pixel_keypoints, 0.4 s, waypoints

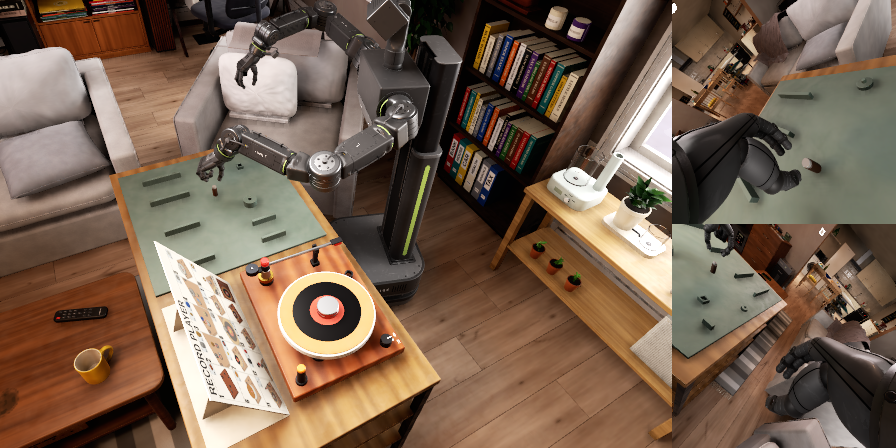R -340 -542 1707, -6 68 73, -85 35 -40, 31, tips 13 18 105, 20 61 105, 6 61 106, -8 34 56, -18 32 50. L -405 -152 1453, -6 69 72, 100 5 3, 28, tips 13 -20 104, 20 -60 105, 5 -60 105, -8 -34 55, -18 -33 50. Base. Camera 1067, 6 -69 -73

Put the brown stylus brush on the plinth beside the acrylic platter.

R409246500417288499407292501t500500500m500500500l500500499 L373403527386445526370443526t500500500i500500500m500500500l501500500 B500500500
